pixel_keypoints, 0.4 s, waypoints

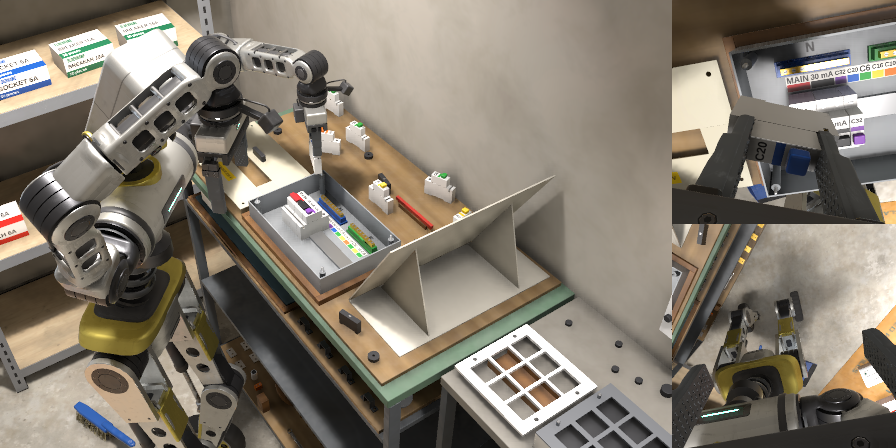R -165 -67 1226, 3 75 66, -19 65 -74, 110. L -49 -188 1862, 3 75 66, 18 64 -75, 44. Base. Camera 1281, -3 -75 -66

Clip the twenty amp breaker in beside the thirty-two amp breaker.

R385339500 L477346466473421471486403464 B500500500
